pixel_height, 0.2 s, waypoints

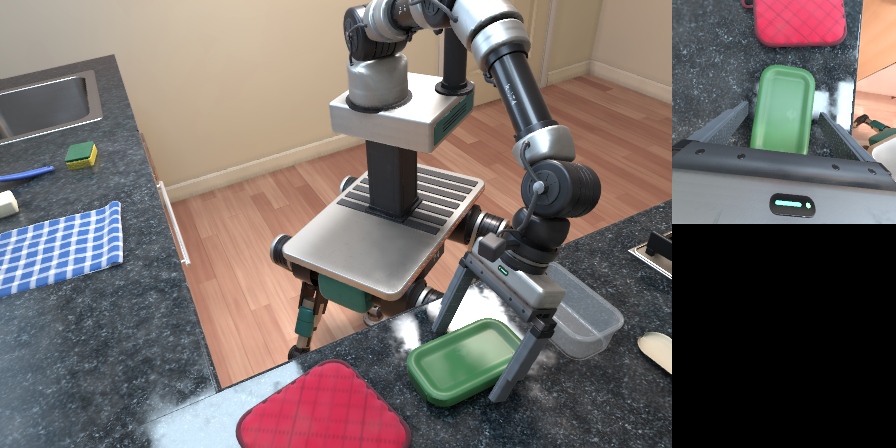R 132 616 479, -39 90 -18, -41 0 91, 128. Camera 638, -6 60 80, 99 10 0

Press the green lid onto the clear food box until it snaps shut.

R468355022500500500463
